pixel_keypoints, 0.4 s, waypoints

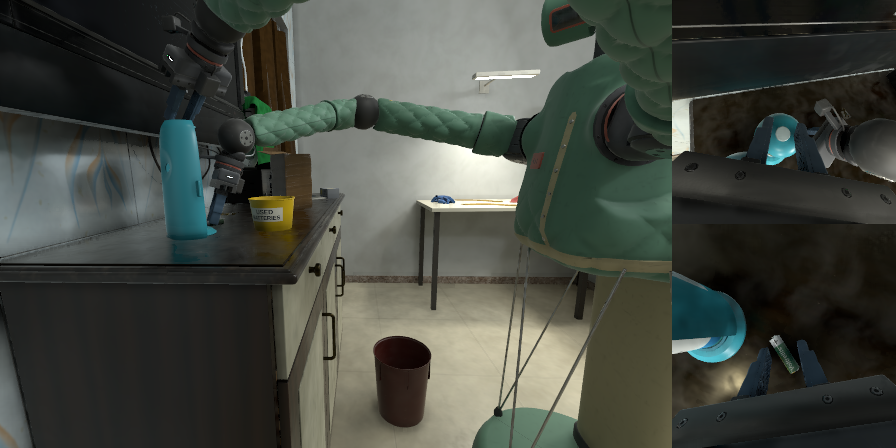R -303 -15 741, -28 96 0, -49 -14 86, 35. L -312 -215 597, -59 67 46, 49 -16 86, 28. Base. Camera 1077, -2 -98 -17

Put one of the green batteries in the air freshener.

R391421502378492521377490481 L366268507356353509331347501 B500500501
